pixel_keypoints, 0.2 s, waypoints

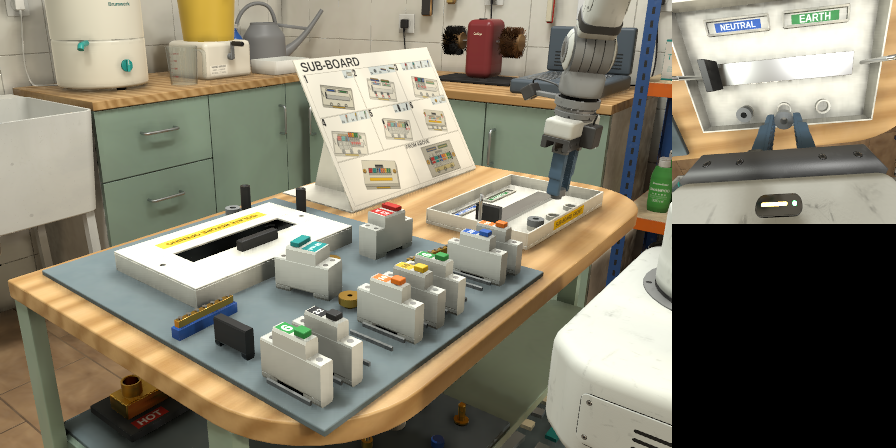R 380 -65 1078, -7 91 40, 68 -25 69, 26. Base. Camera 373, -1 -94 -34

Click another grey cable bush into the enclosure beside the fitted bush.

R735344501717449509723444493 B500500500
